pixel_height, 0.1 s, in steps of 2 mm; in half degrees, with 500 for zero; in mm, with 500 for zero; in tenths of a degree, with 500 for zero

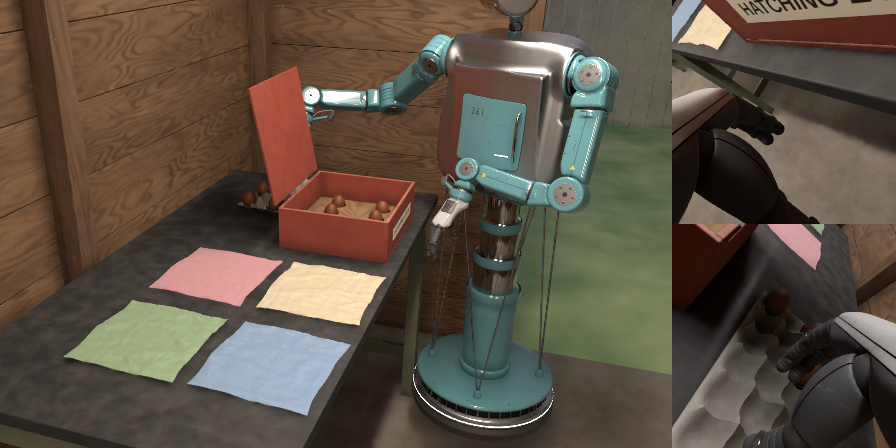R -118 716 2188, 1 100 0, -49 0 -87, 63, tips 15 8 125, 21 86 126, 5 86 126. L 316 821 1774, 7 99 7, 67 -10 73, 96, tips 15 12 123, 21 -106 124, 4 -106 125. Base. Camera 1618, 1 39 92, 100 -1 0

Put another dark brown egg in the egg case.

R292163450500502500501t500500500i500500500m500500500 L442245398 B500500500
